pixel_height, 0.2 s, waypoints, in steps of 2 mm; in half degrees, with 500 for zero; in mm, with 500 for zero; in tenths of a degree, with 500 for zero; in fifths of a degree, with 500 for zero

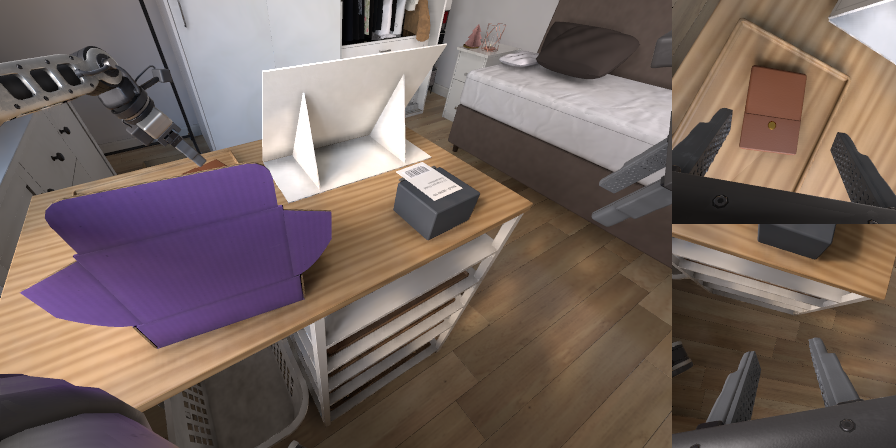R 318 206 256, -11 93 36, 54 -25 81, 44. L -333 332 577, 32 89 32, 72 -1 -69, 88. Base. Head 22 44. Camera 1237, 0 70 72, 100 0 0

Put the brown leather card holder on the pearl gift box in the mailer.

R612197515 L188150452501499500500 B500500500
